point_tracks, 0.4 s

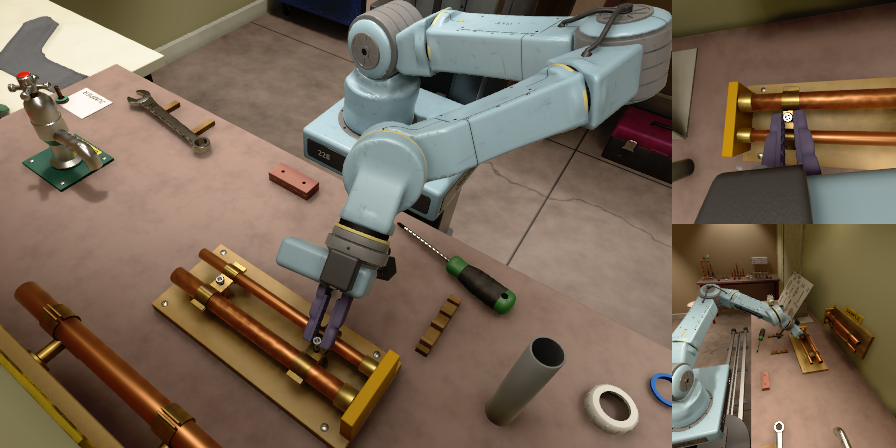R -12 120 501, -35 94 4, -89 -34 29, 9. Camera 530, 3 -66 -75
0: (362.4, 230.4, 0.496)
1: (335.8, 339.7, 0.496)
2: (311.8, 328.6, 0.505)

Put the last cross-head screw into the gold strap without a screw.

0: (361.6, 235.5, 0.502)
1: (331.5, 341.8, 0.504)
2: (315.3, 334.2, 0.509)
